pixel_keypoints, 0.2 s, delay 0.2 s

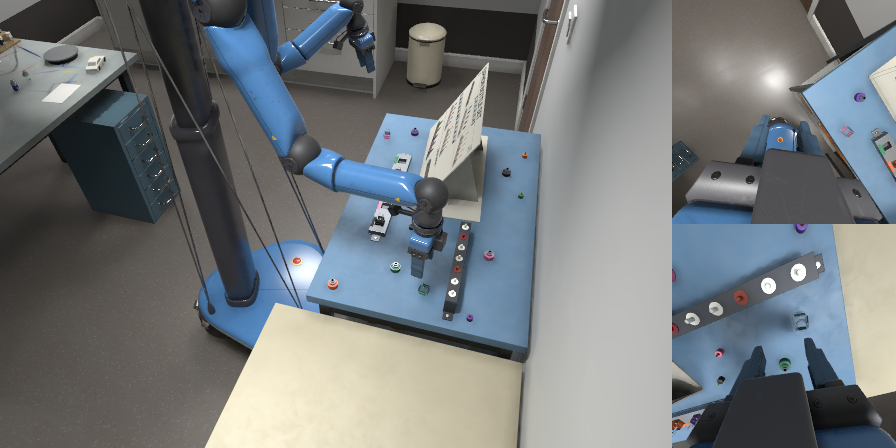R 210 95 1220, 4 70 71, -48 64 -60, 56. L 107 -542 1717, 26 60 76, 44 62 -65, 40. Base. Camera 1067, -4 -70 -71

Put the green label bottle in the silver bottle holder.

R593526484594561484582593484 L522216500 B500500500
